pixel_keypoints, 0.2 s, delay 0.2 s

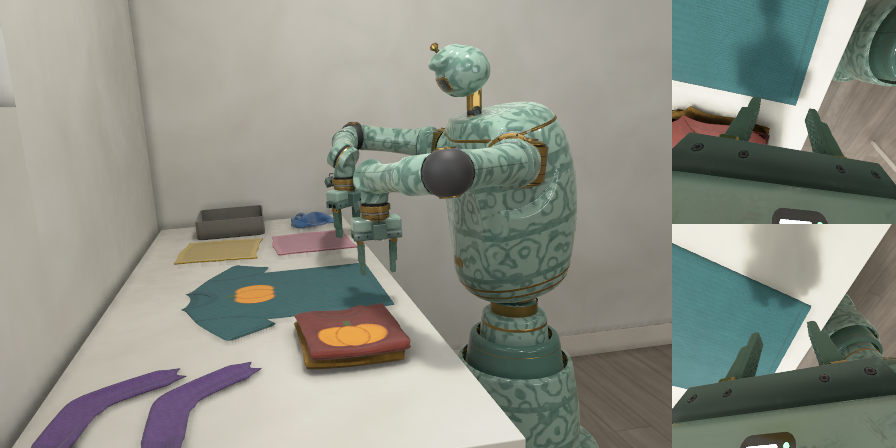R 34 19 1633, 7 97 22, 71 -20 68, 60. L 98 102 1341, 6 98 21, 99 -9 13, 60. Base. Camera 1282, -6 -97 -22

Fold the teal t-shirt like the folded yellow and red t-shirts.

R512459507503524514524518500 L538497502555569502526574503 B500500500
